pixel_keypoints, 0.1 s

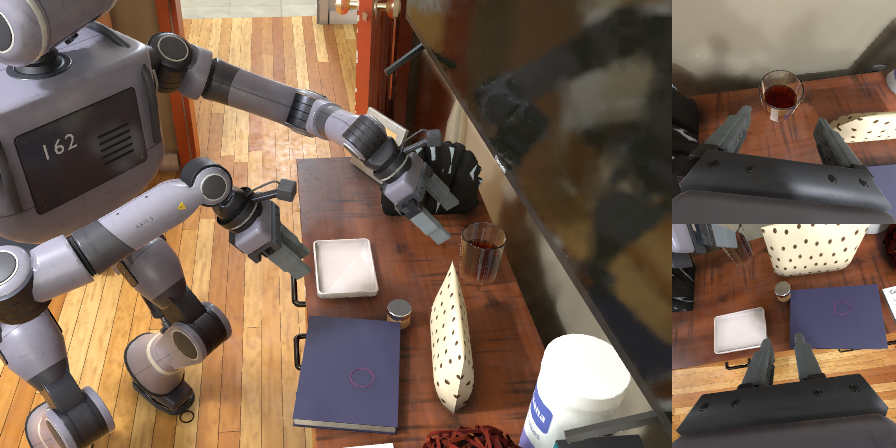R -59 59 1107, 61 57 55, 8 65 -76, 31. L 193 -10 1239, 70 66 29, -27 62 -74, 88. Camera 885, 1 -78 -62

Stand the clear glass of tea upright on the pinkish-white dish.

R412489500 L571424490616517491618458497
